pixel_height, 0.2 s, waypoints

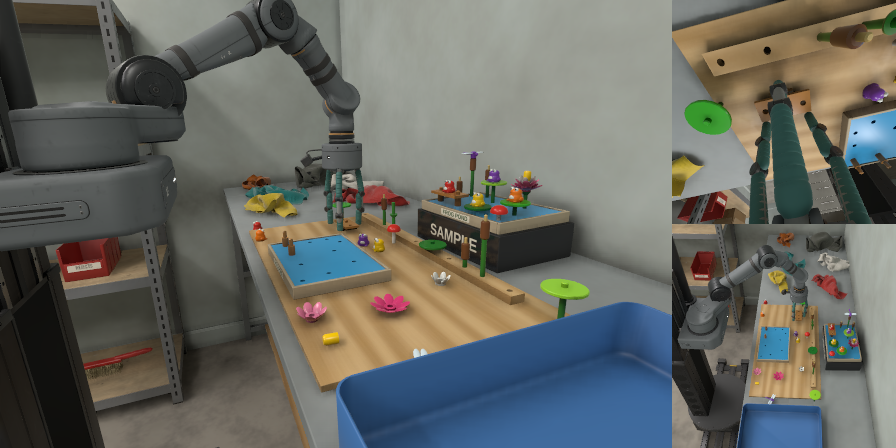R 6 250 938, -3 100 -1, 76 1 -65, 71. Base. Camera 279, -1 26 96, 100 5 0

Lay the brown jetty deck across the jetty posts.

R342220030500500500478 B500500500
